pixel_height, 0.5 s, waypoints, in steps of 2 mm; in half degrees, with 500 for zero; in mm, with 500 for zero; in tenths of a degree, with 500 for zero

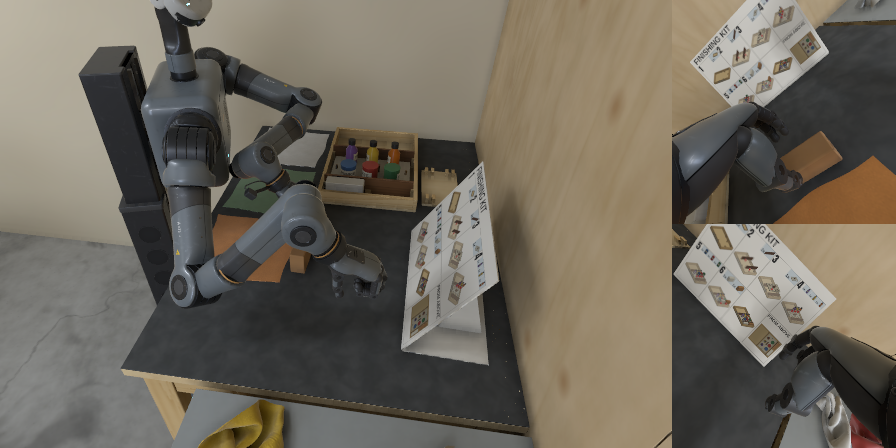R 54 667 588, -1 100 0, 100 1 3, 39, tips 17 9 124, 27 84 125, 6 44 75, -13 40 67. L -81 757 881, 0 100 0, -98 0 19, 60, tips 17 -9 124, 27 -85 125, 6 -85 125, -13 -40 67. Base. Camera 1679, 1 64 77, 100 -1 0

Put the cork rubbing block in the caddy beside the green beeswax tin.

R358291506500500500501t500499500i500500500m500500499r500500500 L301241442499500499498i500502500m500502500r500500500 B500500500
